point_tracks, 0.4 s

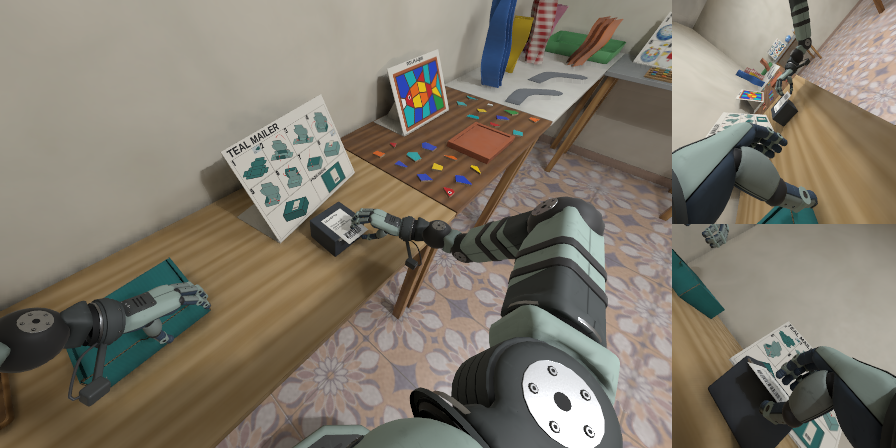R 65 18 755, -66 28 70, -65 -67 -35, 33, tips 13 16 104, 17 61 105, 4 62 105, -11 63 102. L -270 174 497, 12 56 82, -63 68 -38, 65, tips 13 0 105, 18 -78 105, 3 -78 105, -10 -79 102. Base. Head -31 48. Camera 655, 0 -67 -74
0: (393.8, 216.7, 0.671)
1: (364.5, 236.0, 0.765)
2: (352.4, 223.1, 0.746)
3: (0.013, 0.016, 0.104)
4: (0.017, 0.061, 0.105)
5: (0.004, 0.062, 0.105)
6: (-0.011, 0.063, 0.102)
10: (139.2, 296.2, 0.399)
11: (165.4, 338.9, 0.481)
12: (204.7, 300.7, 0.513)
13: (0.013, 0.000, 0.105)
14: (0.018, -0.078, 0.105)
15: (0.003, -0.078, 0.105)
16: (-0.010, -0.079, 0.102)
base: (0.000, 0.000, 0.000)
head: (-0.535, 0.830)

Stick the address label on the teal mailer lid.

0: (393.7, 216.7, 0.671)
1: (362.9, 234.3, 0.762)
2: (354.0, 224.9, 0.748)
3: (0.013, 0.022, 0.104)
4: (0.017, 0.053, 0.105)
5: (0.004, 0.054, 0.105)
6: (-0.011, 0.055, 0.102)
10: (139.0, 296.3, 0.399)
11: (165.3, 339.0, 0.481)
12: (204.5, 300.8, 0.513)
15: (0.003, -0.079, 0.105)
